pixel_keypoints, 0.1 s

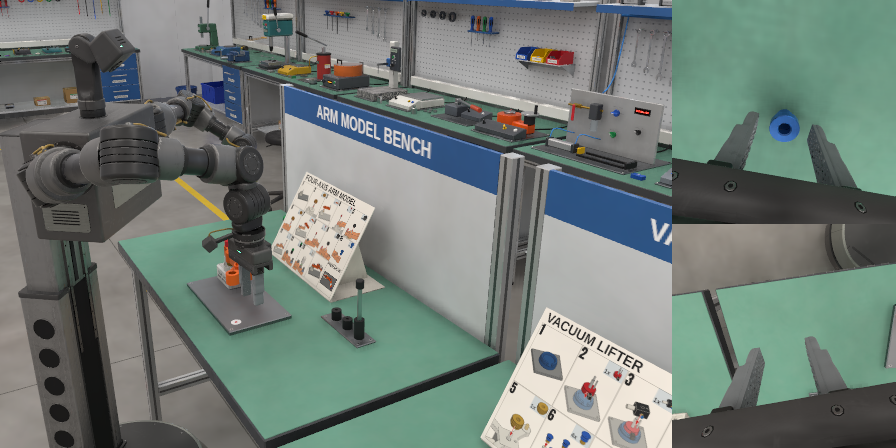R -181 152 1440, 1 93 35, -58 -28 76, 44. L -321 -7 2448, 0 93 36, -83 20 -52, 52. Base. Camera 907, 0 -93 -36

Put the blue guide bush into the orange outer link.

R413527500 L410450500403500500421494500 B500500500
